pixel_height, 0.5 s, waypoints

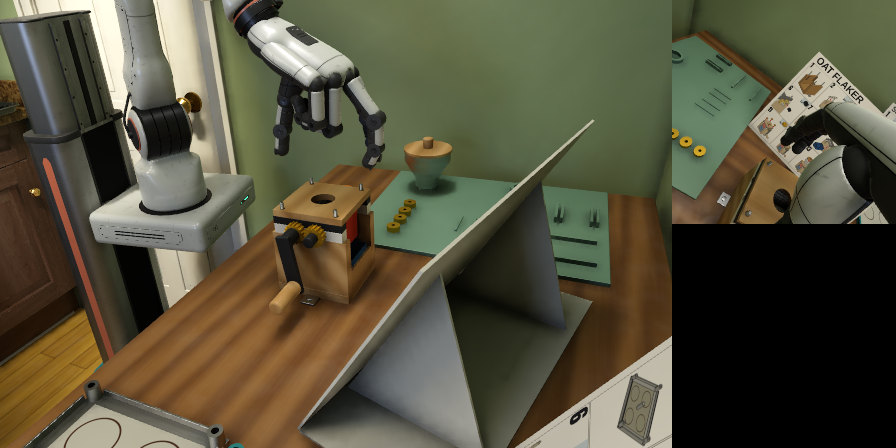R -30 255 744, 0 100 0, 91 0 -41, 130, tips 21 -9 176, 34 142 178, 9 142 178, -14 57 94, -31 56 84. Base. Camera 463, -3 46 89, 100 6 0

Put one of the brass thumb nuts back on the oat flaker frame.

R324147208500500500469t501494499i488507498m500419433r500500499l500500500 B500500500
